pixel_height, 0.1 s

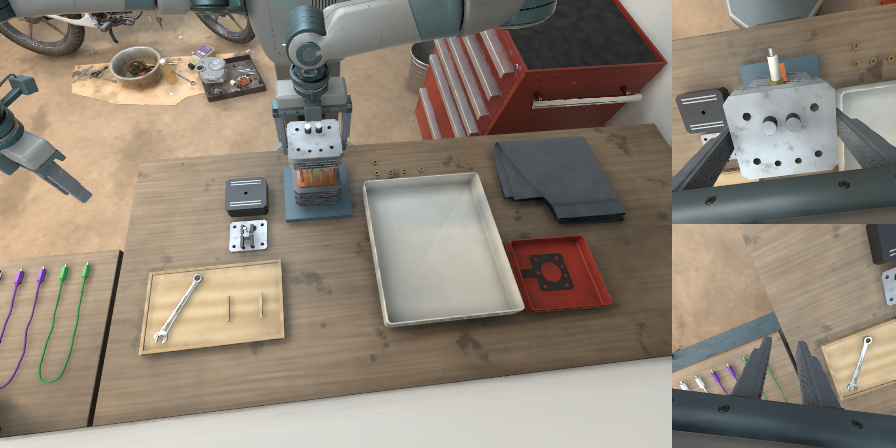R -513 587 355, 0 100 0, 91 0 -41, 33. L -36 605 494, 0 100 0, 99 0 11, 120. Base. Camera 813, 2 90 44, 100 -2 0

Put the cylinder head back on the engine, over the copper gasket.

R074190226 L314146203500500500482 B500500500
